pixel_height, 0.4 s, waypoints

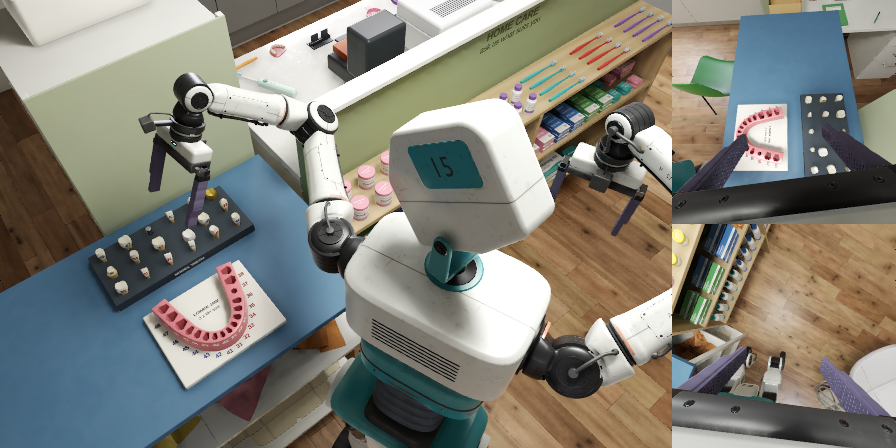R 490 942 736, 0 100 0, 84 0 -54, 128. L -387 910 769, -34 89 -32, -70 -1 71, 128. Base. Camera 1235, -3 79 61, 100 4 0

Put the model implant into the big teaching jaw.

R582214293500500500500 L171231209552447479500
